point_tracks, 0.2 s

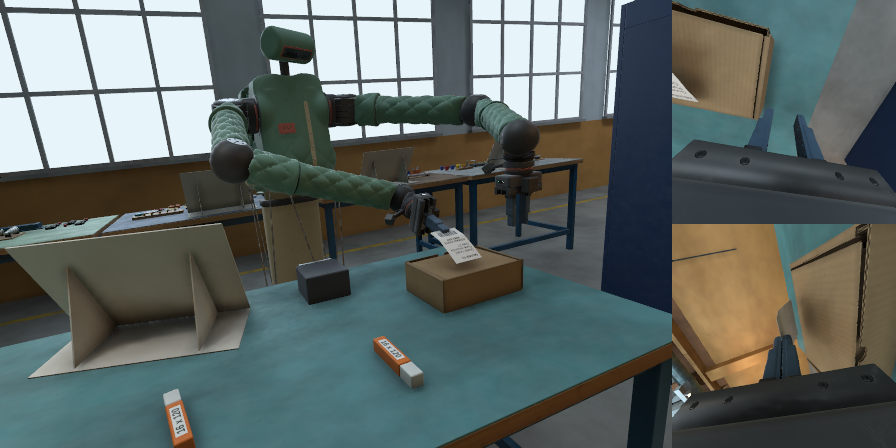R 277 18 922, 38 46 -80, -2 87 49, 0. L 470 -10 924, 10 97 22, 93 -17 34, 30. Base. Camera 1203, -10 -97 -22
0: (416.4, 209.9, 1.019)
1: (443.0, 226.6, 0.917)
2: (441.7, 233.3, 0.927)
10: (517.5, 172.7, 0.898)
11: (523.9, 217.6, 0.933)
12: (509.3, 220.8, 0.916)
base: (0.000, 0.000, 0.000)

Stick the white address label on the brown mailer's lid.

0: (417.5, 214.8, 1.018)
1: (444.3, 232.0, 0.917)
2: (442.9, 238.7, 0.927)
10: (517.7, 172.8, 0.898)
11: (524.0, 217.7, 0.933)
12: (509.4, 220.8, 0.916)
base: (0.000, 0.000, -0.001)
